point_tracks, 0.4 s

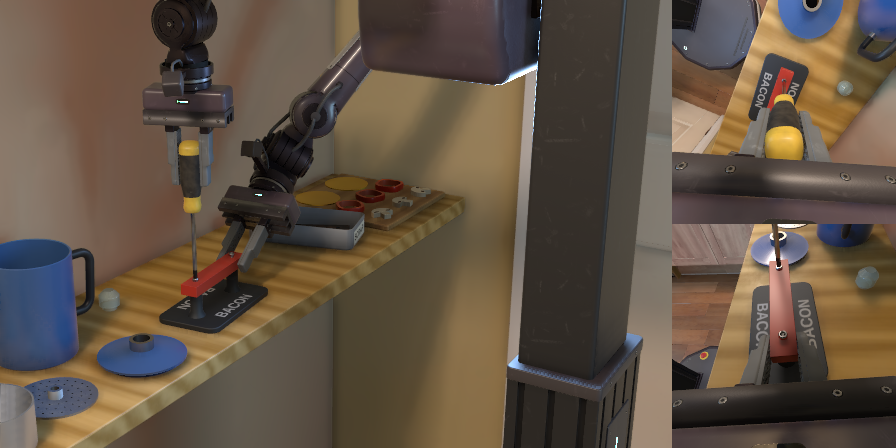R -149 54 1632, -35 77 -53, -91 -15 39, 25. L -194 -65 1489, 0 94 33, -99 -6 15, 28. Base. Camera 1500, 1 -94 -33
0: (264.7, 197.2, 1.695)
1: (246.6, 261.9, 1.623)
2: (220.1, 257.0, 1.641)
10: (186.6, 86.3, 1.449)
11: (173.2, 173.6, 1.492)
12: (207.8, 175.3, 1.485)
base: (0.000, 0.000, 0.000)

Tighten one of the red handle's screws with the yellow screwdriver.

0: (264.4, 197.2, 1.696)
1: (239.0, 260.5, 1.628)
2: (226.8, 258.3, 1.637)
10: (188.3, 89.3, 1.449)
11: (188.9, 175.3, 1.497)
12: (194.6, 179.2, 1.481)
